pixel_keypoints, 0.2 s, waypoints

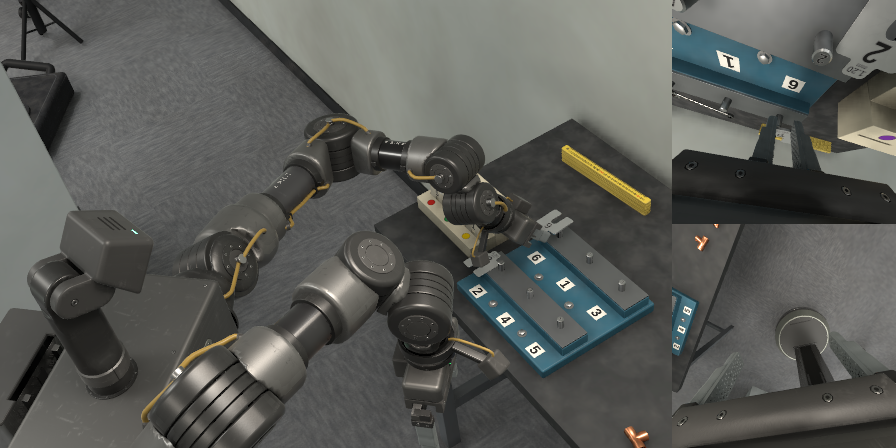R 134 235 1188, 18 70 69, -27 71 -65, 110. L 374 15 1719, 70 24 68, -53 -46 71, 19. Camera 1349, -18 -70 -69

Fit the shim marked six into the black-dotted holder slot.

R592685500 L653472500687494496696496503
